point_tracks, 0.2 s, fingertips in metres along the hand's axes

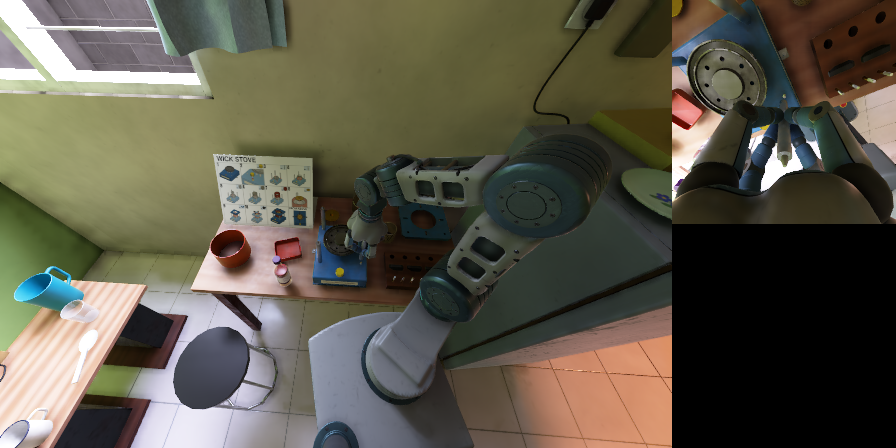R 86 73 718, 0 61 79, 27 76 -59, 8, tips 0 -13 156, 13 0 157, 0 14 157, -14 0 157. Base. Head -11 52. Camera 773, 0 -61 -79
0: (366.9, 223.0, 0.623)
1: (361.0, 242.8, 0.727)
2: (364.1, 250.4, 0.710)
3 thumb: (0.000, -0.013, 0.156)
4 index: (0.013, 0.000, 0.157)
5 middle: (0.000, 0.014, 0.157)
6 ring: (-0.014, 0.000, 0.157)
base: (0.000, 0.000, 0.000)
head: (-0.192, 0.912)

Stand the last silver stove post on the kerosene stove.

0: (367.3, 225.0, 0.630)
1: (361.5, 245.6, 0.731)
2: (364.3, 250.6, 0.720)
3 thumb: (0.000, 0.004, 0.146)
4 index: (-0.015, 0.000, 0.138)
5 middle: (0.000, -0.013, 0.138)
6 ring: (0.014, 0.000, 0.139)
head: (-0.190, 0.912)
